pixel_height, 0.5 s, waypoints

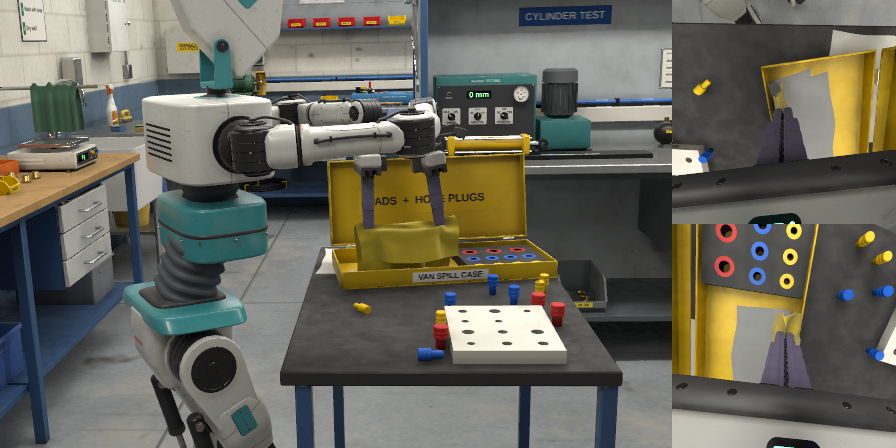R 234 427 1891, 14 99 -4, 10 -5 -99, 2. L 65 426 1872, 0 100 -5, -11 5 99, 3. Base. Camera 576, -1 22 98, 100 3 0

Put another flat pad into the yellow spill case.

R439225135500500500499 L368229135500500500503 B500500500
